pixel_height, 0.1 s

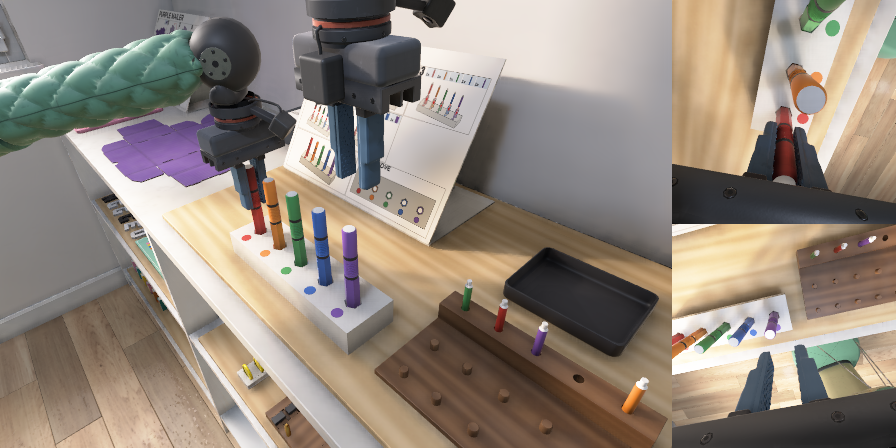R 9 186 365, 0 100 0, 65 0 -76, 24. L -147 319 552, 0 100 0, -75 0 -66, 17. Camera 435, -4 56 83, 100 6 0

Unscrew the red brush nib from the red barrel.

R356168250 L253196116500446500494
